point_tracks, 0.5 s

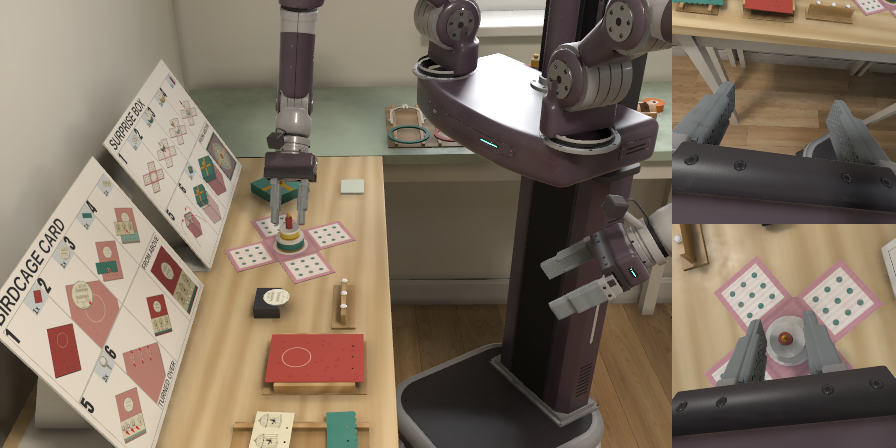R -91 -11 1416, -5 99 -9, -99 -4 11, 39. L 322 93 1094, -80 47 38, 12 -49 87, 94. Base. Camera 1592, -3 -85 -52
0: (290.7, 154.6, 1.427)
1: (302.6, 217.7, 1.412)
2: (271.8, 216.5, 1.419)
10: (633.0, 248.9, 1.049)
11: (550.4, 265.5, 1.144)
12: (560.6, 309.1, 1.045)
base: (0.000, 0.000, 0.000)

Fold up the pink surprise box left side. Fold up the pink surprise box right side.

0: (289.7, 132.0, 1.442)
1: (312.7, 194.4, 1.428)
2: (261.6, 193.1, 1.437)
10: (568.8, 231.7, 1.084)
11: (507.6, 256.8, 1.193)
12: (501.0, 294.0, 1.096)
